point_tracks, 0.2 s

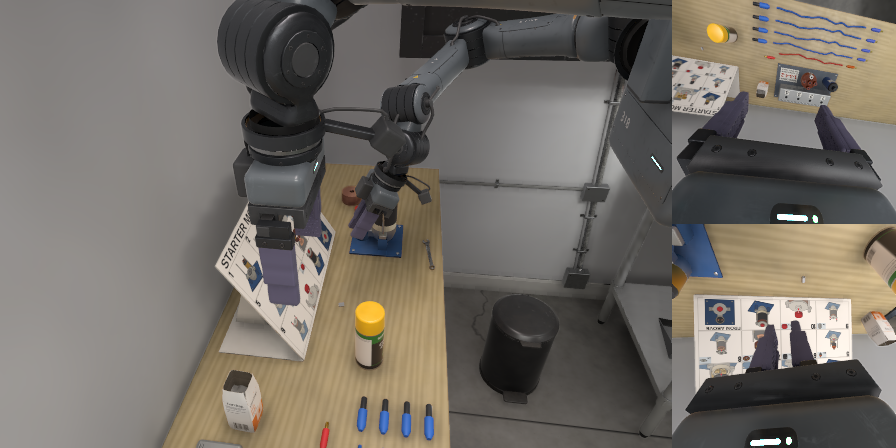R 46 9 1017, -43 75 49, 13 59 -80, 21. L -40 33 486, 3 80 60, -17 60 -78, 94. Base. Camera 797, -3 -80 -60
0: (383.8, 182.8, 0.958)
1: (355.1, 221.8, 1.034)
2: (358.2, 233.3, 1.001)
10: (285.5, 150.7, 0.414)
11: (281.7, 295.0, 0.442)
12: (307.9, 221.9, 0.531)
base: (0.000, 0.000, 0.000)

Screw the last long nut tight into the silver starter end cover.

0: (366.9, 188.8, 0.937)
1: (347.6, 229.8, 1.020)
2: (350.6, 241.9, 0.987)
10: (285.4, 150.3, 0.414)
11: (281.6, 294.6, 0.441)
12: (307.8, 221.5, 0.531)
